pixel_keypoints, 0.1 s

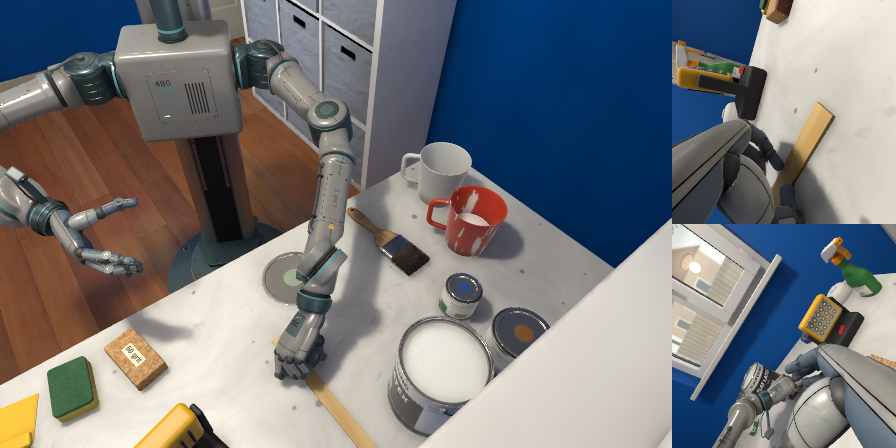R -347 15 749, 97 -16 17, 22 88 -43, 93, tips 15 -10 122, 21 103 119, 5 105 123, -13 105 120, -28 102 98. L -53 282 835, 31 86 40, 76 -48 44, 3, tips 17 -30 104, 18 -64 104, 7 -32 76, -8 -29 70, -17 -30 60. Camera 815, 2 -66 -75

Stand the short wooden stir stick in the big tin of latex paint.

R219530500t500500500i499500500m500500501r500500500 L440635512467705509460713512t500496497i501506498m500501497r500501497l501500499
